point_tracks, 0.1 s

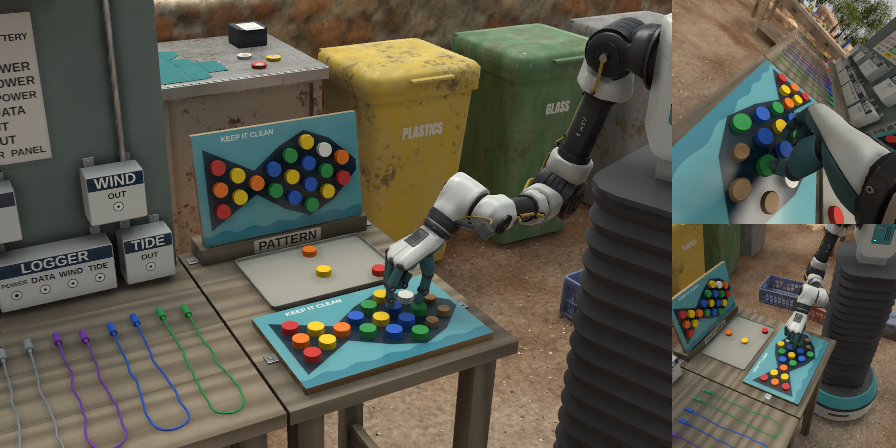R 130 142 1548, -11 92 38, -88 9 -46, 28, tips 16 18 124, 15 77 126, 6 44 74, -10 40 66, -21 40 59. Base. Camera 850, 1 -90 -44
0: (413.5, 240.3, 1.503)
1: (414.9, 297.0, 1.559)
2: (393.5, 300.3, 1.537)
3: (0.016, 0.018, 0.124)
4: (0.015, 0.077, 0.126)
5: (0.006, 0.044, 0.074)
6: (-0.010, 0.040, 0.066)
7: (-0.021, 0.040, 0.059)
base: (0.000, 0.000, 0.000)

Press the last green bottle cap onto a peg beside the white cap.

0: (406.9, 231.6, 1.508)
1: (407.4, 288.6, 1.563)
2: (387.0, 291.4, 1.542)
3: (0.017, 0.020, 0.125)
5: (0.006, 0.043, 0.074)
